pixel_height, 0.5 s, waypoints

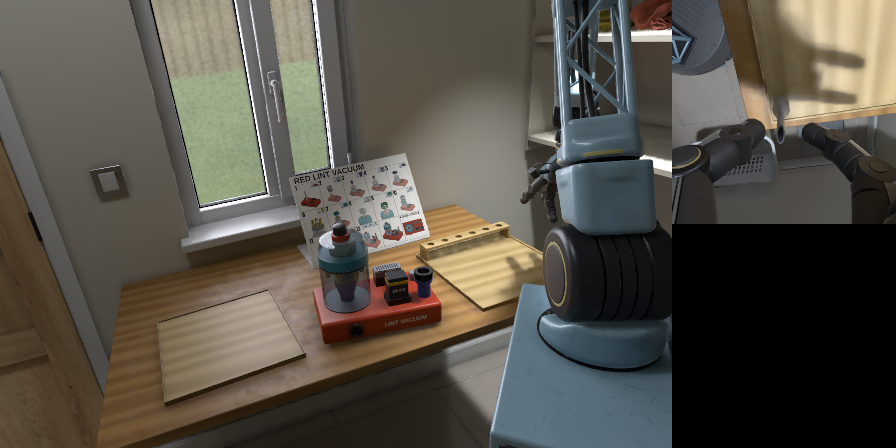R 526 520 1089, -2 100 1, -15 -1 99, 35, tips 0 -31 176, 30 125 157, 0 28 178, -30 125 157. Base. Camera 699, -4 40 92, 99 10 0

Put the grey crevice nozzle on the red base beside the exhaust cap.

R569223163500500497501t500500500i500500500m500500500r500500500 B500500500
